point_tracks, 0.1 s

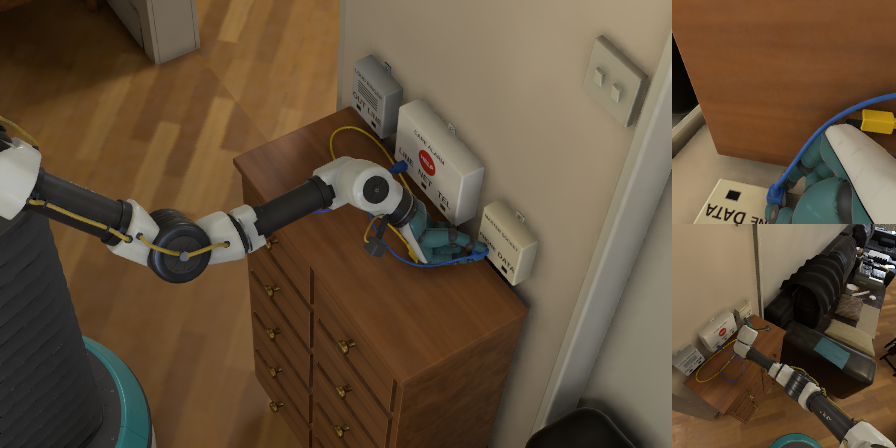R 228 43 1809, 99 15 0, -9 60 80, 0, tips 16 36 124, 17 57 125, 7 45 63, -10 43 56, -22 42 51. Base. Camera 1511, 2 -61 -79
0: (402.6, 238.8, 1.809)
1: (477.3, 246.2, 1.801)
2: (474.9, 253.4, 1.817)
3: (0.016, 0.036, 0.124)
4: (0.017, 0.057, 0.125)
5: (0.007, 0.045, 0.063)
6: (-0.010, 0.043, 0.056)
7: (-0.022, 0.042, 0.051)
base: (0.000, 0.000, 0.000)

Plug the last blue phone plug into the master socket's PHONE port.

0: (401.1, 240.0, 1.809)
1: (475.8, 247.2, 1.801)
2: (473.5, 254.3, 1.817)
3: (0.019, 0.067, 0.109)
4: (0.022, 0.024, 0.108)
7: (-0.021, 0.042, 0.051)
base: (0.000, 0.000, 0.001)
